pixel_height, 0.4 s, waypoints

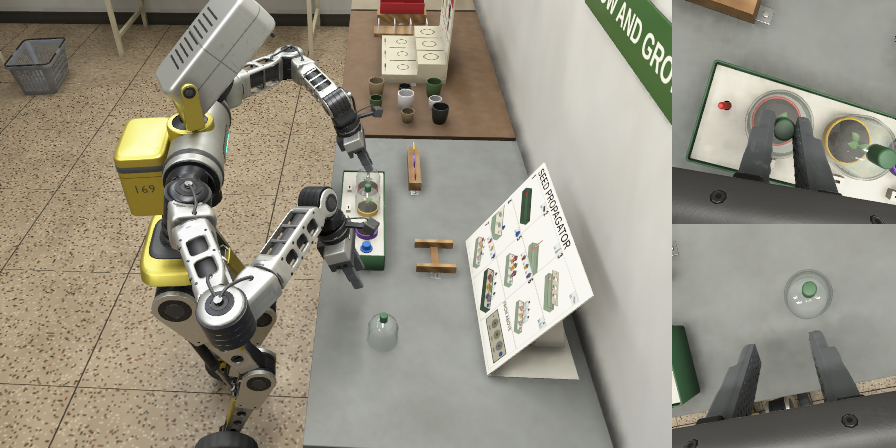R 33 892 858, 38 93 -3, -7 0 -100, 42. L 74 926 1306, 40 92 0, 2 -1 -100, 17. Base. Camera 1065, -1 66 75, 100 2 0

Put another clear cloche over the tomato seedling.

R357274173 L367163141500500500515 B500500500
